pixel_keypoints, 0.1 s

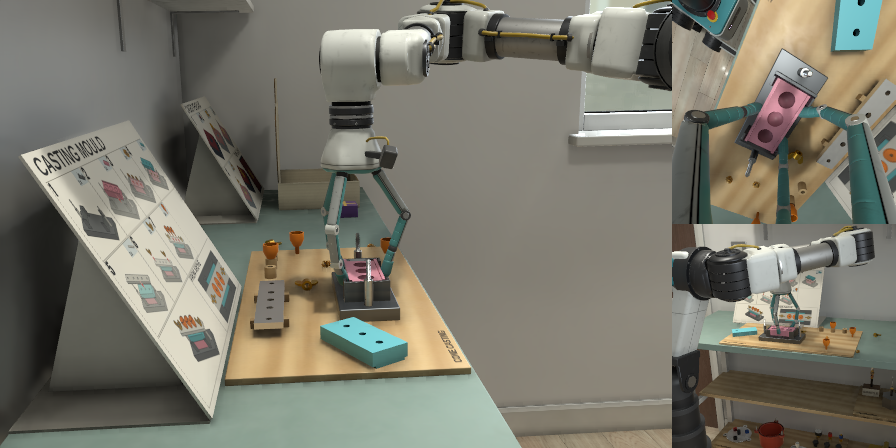R 26 67 983, 2 98 22, -100 4 -6, 56, tips 0 -41 199, 24 15 199, -29 16 199. Base. Camera 334, -2 -98 -22

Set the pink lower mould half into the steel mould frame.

R516451502539575502497578503t500510499i497492499m502495499 B500500500
